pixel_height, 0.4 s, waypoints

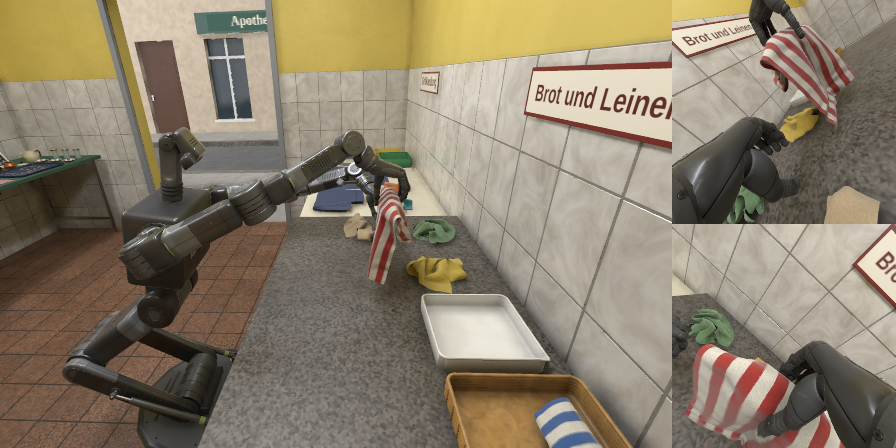R 170 343 952, 20 98 3, 97 -21 12, 56, tips 18 -11 123, 21 61 126, 4 58 127, -12 56 121, -28 53 109. L 161 497 1169, 24 90 -37, -50 44 75, 49, tips 15 -15 124, 21 -79 125, 4 -79 126, -12 -80 121, -28 -82 109. Base. Camera 604, -1 41 91, 100 3 0

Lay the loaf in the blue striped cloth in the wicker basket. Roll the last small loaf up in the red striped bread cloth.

R395194268500500500486t497521503i499488496m501492497r500499500l501499500 L380215107500500500501t500500500i500500500m500500500r500500500l500500500 B500500500
